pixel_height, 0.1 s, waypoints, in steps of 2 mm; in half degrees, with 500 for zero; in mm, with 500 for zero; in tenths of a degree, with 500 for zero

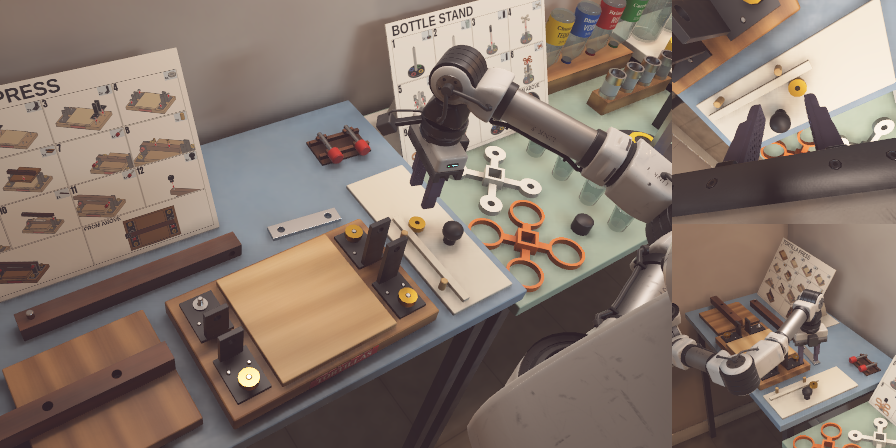R 229 741 750, 0 100 -1, -28 1 96, 42. Base. Camera 1666, 9 74 66, 99 -12 0

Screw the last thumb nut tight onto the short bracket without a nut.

R423203437501472500500 B501500500
